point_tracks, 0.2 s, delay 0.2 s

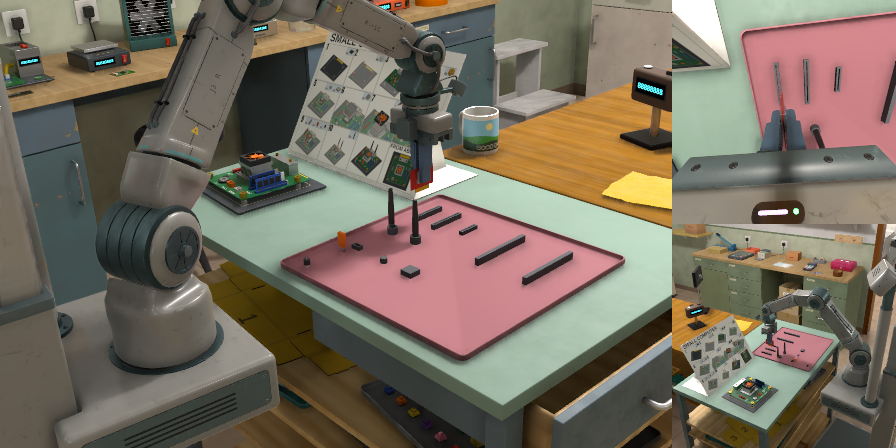R 155 -90 1466, 6 91 41, 64 28 -71, 5. Base. Camera 626, -6 -91 -41
0: (419.5, 109.5, 1.417)
1: (415.7, 171.9, 1.475)
2: (425.7, 175.2, 1.457)
base: (0.000, 0.000, 0.000)

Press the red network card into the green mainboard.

0: (363.8, 97.7, 1.481)
1: (362.8, 158.3, 1.538)
2: (369.7, 160.8, 1.523)
